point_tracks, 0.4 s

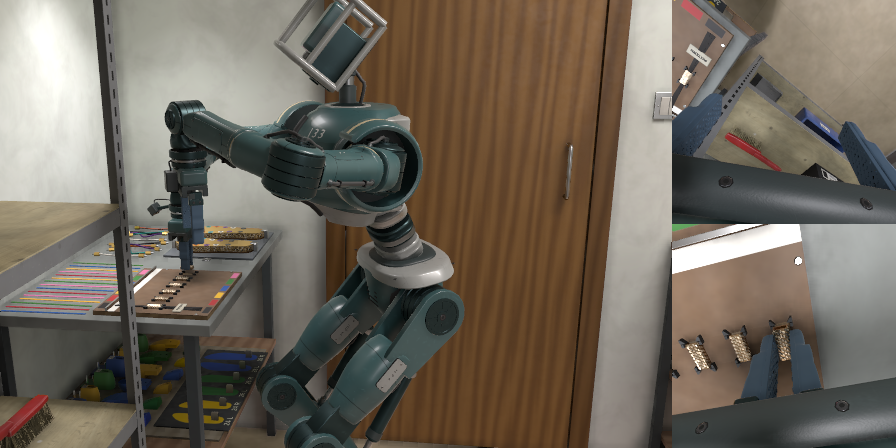R -369 98 1757, 0 97 26, 12 -25 96, 13. L -269 10 1335, 0 97 26, 34 24 -91, 110. Base. Camera 582, 0 -97 -26
0: (183.2, 215.4, 1.726)
1: (183.8, 264.5, 1.741)
2: (188.0, 260.4, 1.773)
10: (188.3, 165.2, 1.304)
11: (197.4, 237.1, 1.276)
12: (186.7, 220.0, 1.394)
base: (0.000, 0.000, 0.000)

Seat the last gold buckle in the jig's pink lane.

0: (184.4, 217.0, 1.727)
1: (185.3, 265.8, 1.744)
2: (189.0, 262.2, 1.772)
10: (188.3, 165.1, 1.304)
11: (197.4, 237.0, 1.276)
12: (186.7, 219.9, 1.394)
